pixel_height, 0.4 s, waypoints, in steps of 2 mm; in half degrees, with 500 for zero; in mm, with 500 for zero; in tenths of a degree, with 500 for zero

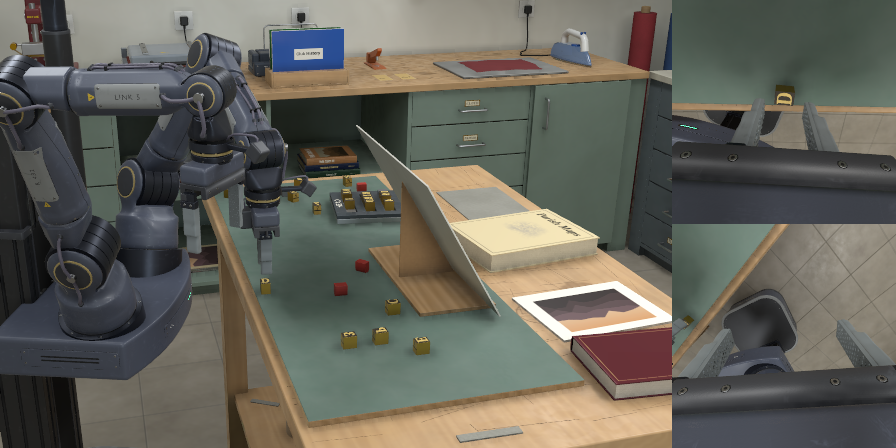R -188 494 1258, 0 100 0, -43 0 -90, 110. L -135 654 1506, 0 100 0, 19 0 -98, 40. Base. Camera 1587, 0 36 93, 100 0 0

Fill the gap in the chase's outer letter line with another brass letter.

R215231547 L264279449500501500500 B500500500
